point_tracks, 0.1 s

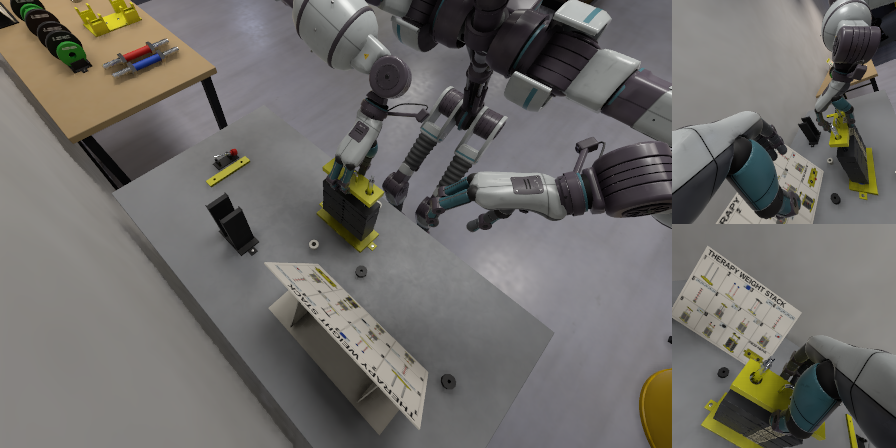R 45 -119 801, -4 50 87, -70 61 -38, 50, tips 21 23 153, 30 93 155, 5 93 155. L 229 -10 586, -33 43 84, 94 26 23, 66, tips 22 -15 153, 30 -101 154, 5 -102 155. Base. Camera 881, 3 -50 -87
0: (356.7, 144.4, 0.697)
1: (361.1, 170.2, 0.814)
2: (343.1, 185.0, 0.788)
3: (0.021, 0.023, 0.153)
4: (0.030, 0.093, 0.155)
5: (0.005, 0.093, 0.155)
10: (504.7, 183.7, 0.485)
11: (473.7, 223.7, 0.596)
12: (435.4, 211.7, 0.576)
13: (0.022, -0.015, 0.153)
14: (0.030, -0.101, 0.154)
15: (0.005, -0.102, 0.155)
base: (0.000, 0.000, 0.000)

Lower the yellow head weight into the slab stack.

0: (355.8, 151.4, 0.718)
1: (358.4, 177.2, 0.833)
2: (344.6, 188.6, 0.812)
3: (0.024, 0.060, 0.143)
4: (0.030, 0.068, 0.149)
5: (0.006, 0.079, 0.151)
10: (505.1, 183.4, 0.485)
11: (474.0, 223.4, 0.596)
12: (435.7, 211.4, 0.576)
13: (0.022, -0.014, 0.154)
14: (0.030, -0.101, 0.155)
15: (0.005, -0.101, 0.154)
